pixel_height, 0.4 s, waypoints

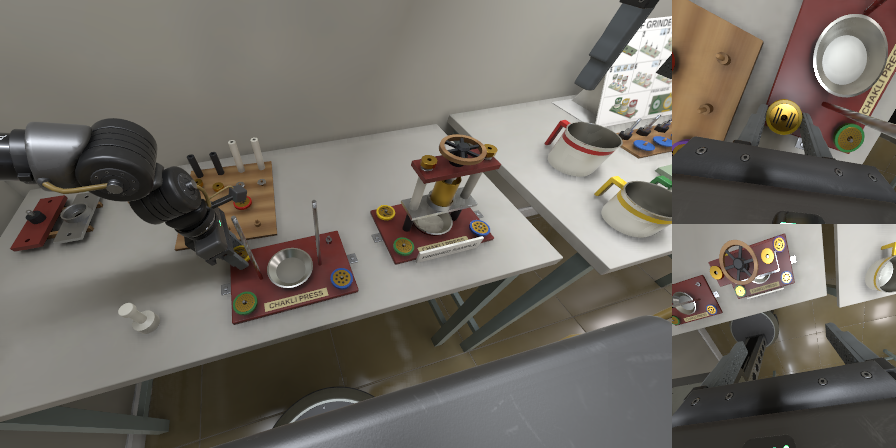R 339 127 327, 0 100 0, 97 0 24, 110. L -211 494 314, 24 97 11, 41 0 -91, 45. Base. Camera 536, 0 78 63, 100 0 0

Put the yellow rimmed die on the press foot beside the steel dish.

R633069409 L239256030500500500490 B500500500
